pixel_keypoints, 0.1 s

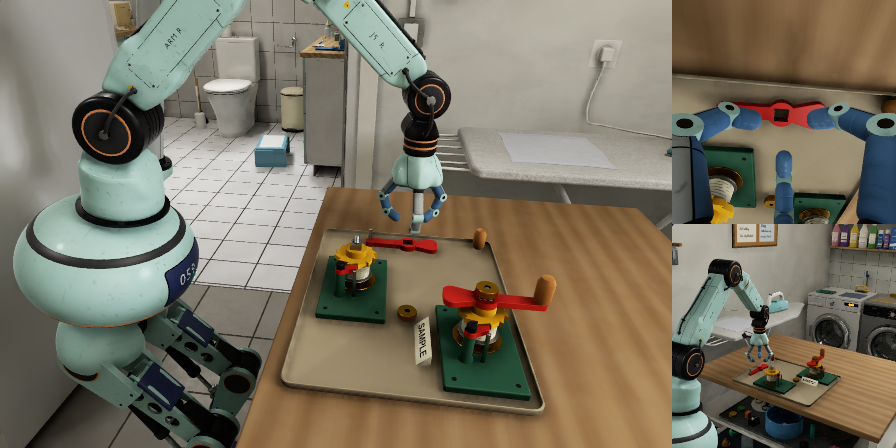R 148 0 893, -2 88 48, 85 27 -46, 49, tips 0 -32 134, 28 16 134, -28 16 134. Base. Camera 479, 2 -88 -48

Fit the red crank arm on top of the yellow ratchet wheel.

R580415501557492503592507499t500500500i500500500m500500500 B500500500
